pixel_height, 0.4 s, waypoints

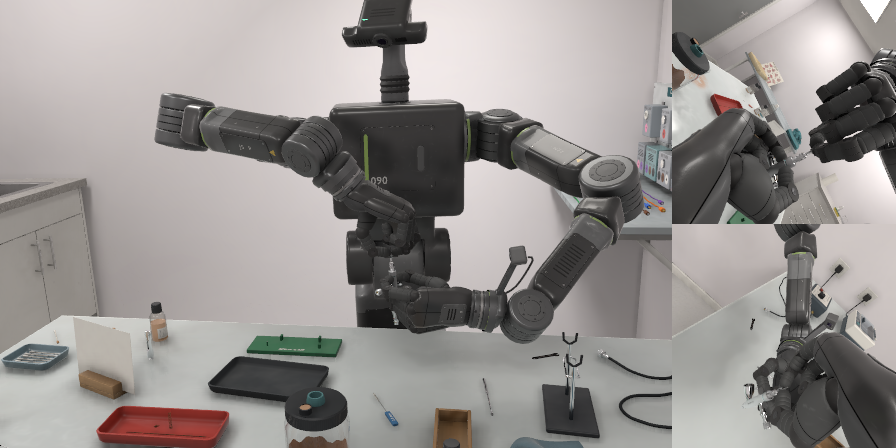R 78 293 929, 7 100 3, 100 -7 -1, 0, tips 17 36 106, 20 53 108, 6 44 65, -10 41 58, -21 40 53. L 69 325 939, -70 -21 68, 70 -2 72, 0, tips 18 -36 106, 19 -55 108, 7 -45 62, -11 -43 55, -23 -42 51. Base. Camera 502, -1 24 97, 100 4 0

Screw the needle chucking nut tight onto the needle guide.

R391259208501565502500t501506498i500496498m500501498r500501498l500501498 L386276177t502481489i505520483m500500499r500500500l501500499 B500500500
